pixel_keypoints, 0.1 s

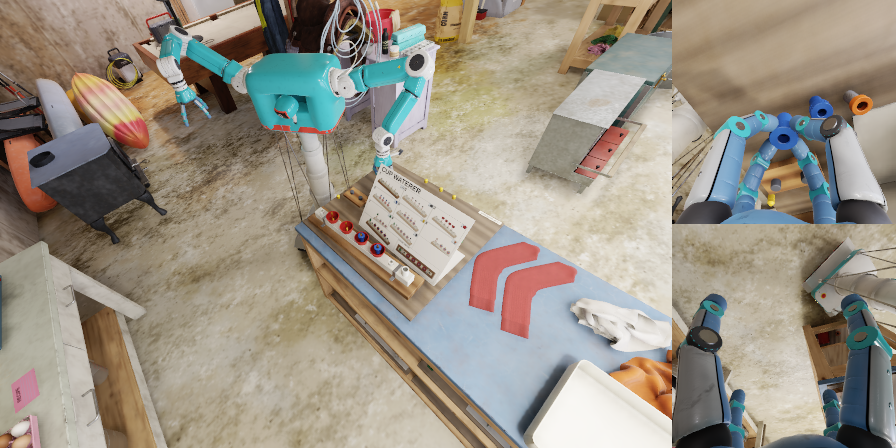R -647 -505 1300, 14 62 77, 93 18 -32, 126, tips 0 -73 123, 72 0 123, 0 72 123, -72 0 123. L 226 -235 1351, 13 62 77, 89 28 -37, 21, tips 0 17 123, 17 0 123, 0 -18 123, -17 0 123. Base. Camera 1849, -14 -61 -78

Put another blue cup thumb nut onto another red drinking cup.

R346298500t500500500i500500500m500500500r500500500 L539391467544423471538422467t500495498i491500497m500508497r509500497 B500500500
